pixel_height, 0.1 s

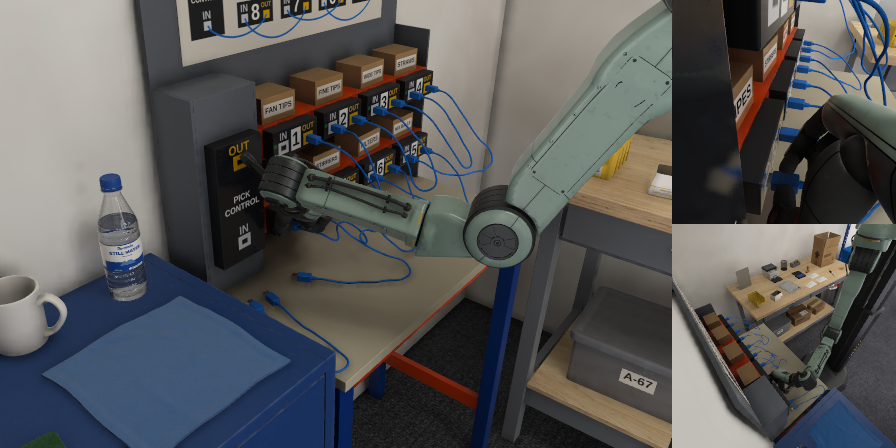R -75 619 1108, -34 86 38, 72 -2 69, 4, tips 20 38 128, 25 67 132, 8 54 76, -14 52 67. Base. Camera 714, 1 48 88, 100 -2 0

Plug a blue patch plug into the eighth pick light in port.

R287224096501500503496t505519490i504480486m500499501r500500500 B500500500
